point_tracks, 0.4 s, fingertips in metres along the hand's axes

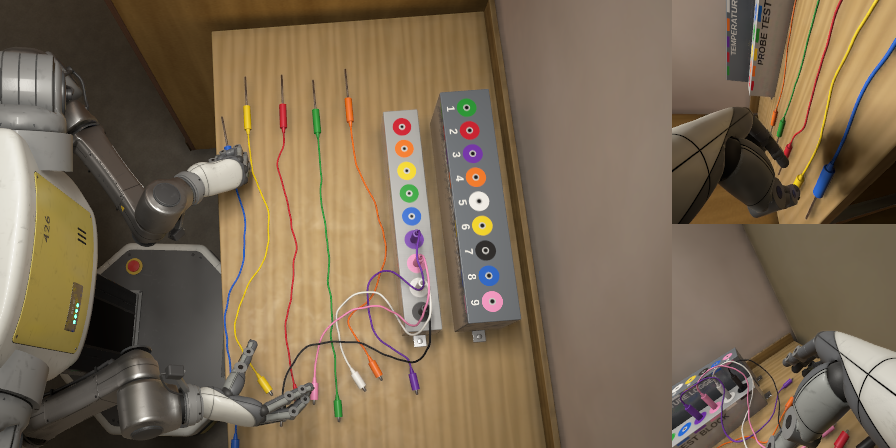R -98 246 1224, 56 -52 65, 76 63 -16, 104, tips 9 -10 133, 25 112 135, 7 113 135, -11 113 131. L -220 -133 1467, -8 -49 87, -99 13 -2, 13, tips 15 -30 134, 16 -72 135, 7 -47 80, -10 -44 71. Base. Camera 1460, -1 -24 -97
0: (231.6, 415.4, 1.147)
1: (250.6, 343.3, 1.234)
2: (304.9, 390.9, 1.214)
3 thumb: (0.009, -0.010, 0.133)
4 index: (0.025, 0.112, 0.135)
5 middle: (0.007, 0.113, 0.135)
6 ring: (-0.011, 0.113, 0.131)
10: (224.5, 184.3, 1.363)
11: (219.9, 159.1, 1.467)
12: (235.7, 157.1, 1.467)
13 thumb: (0.015, -0.030, 0.134)
14 index: (0.016, -0.072, 0.135)
15 middle: (0.007, -0.047, 0.080)
16 ring: (-0.010, -0.044, 0.071)
base: (0.000, 0.000, 0.000)

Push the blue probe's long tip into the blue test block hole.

0: (231.8, 415.3, 1.147)
1: (250.8, 343.2, 1.235)
2: (305.0, 390.9, 1.215)
10: (223.2, 187.1, 1.381)
11: (218.4, 160.1, 1.482)
12: (233.7, 158.4, 1.483)
